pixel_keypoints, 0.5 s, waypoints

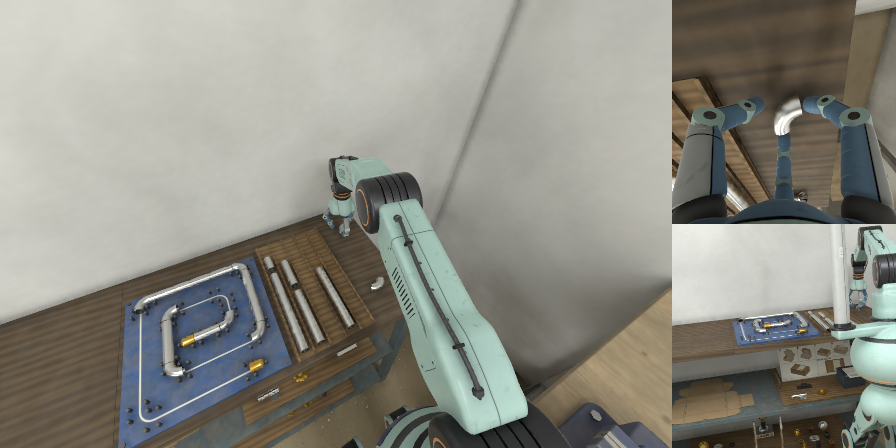R 20 10 979, 0 71 71, 98 15 -15, 51, tips 0 -34 147, 29 17 147, -29 17 147. Base. Camera 1529, 0 -70 -71

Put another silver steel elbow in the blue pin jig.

R505469506496503505512507507t500506500i495497500m505497500
